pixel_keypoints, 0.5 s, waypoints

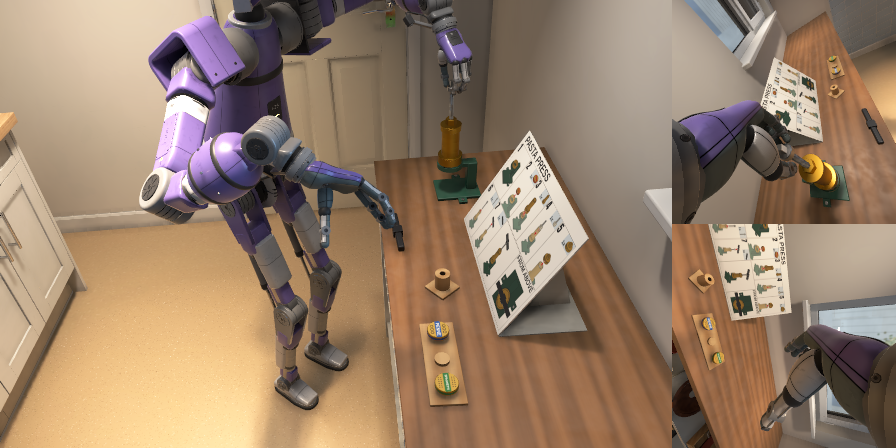R 35 13 1030, 31 95 -9, 93 -28 23, 96, tips 15 -12 123, 21 106 124, 4 106 125, -13 107 122. L 302 -360 1535, 9 78 62, -43 -53 73, 32, tips 15 -23 124, 24 -70 125, 6 -70 125, -10 -40 65. Base. Camera 1014, -9 -79 -61

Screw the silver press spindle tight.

R498414500488524500549496500t500500500 L616225500605293490622292510t500500500i500500500m500500500r499500500 B500500500
